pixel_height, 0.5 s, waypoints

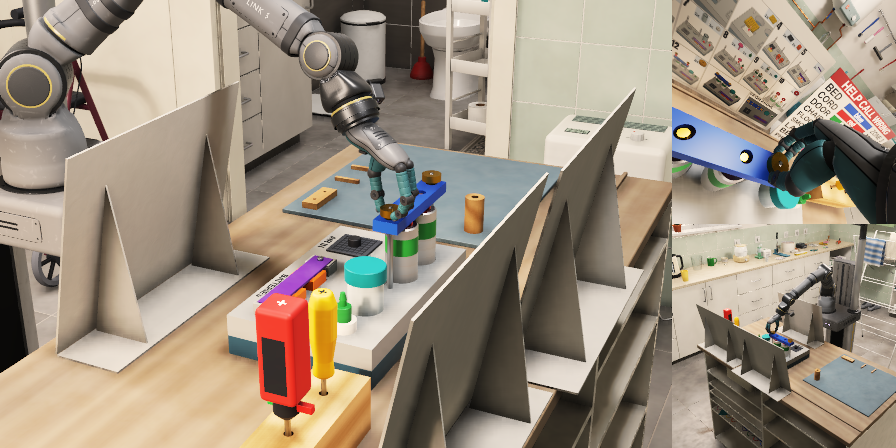R 66 511 1257, 0 100 1, 66 0 -76, 19, tips 10 24 104, 21 55 104, 5 57 105. Base. Camera 689, -1 39 92, 100 1 0

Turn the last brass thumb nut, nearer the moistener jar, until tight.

R389207179500500500506t500498500i500504500m500503500 B500500500
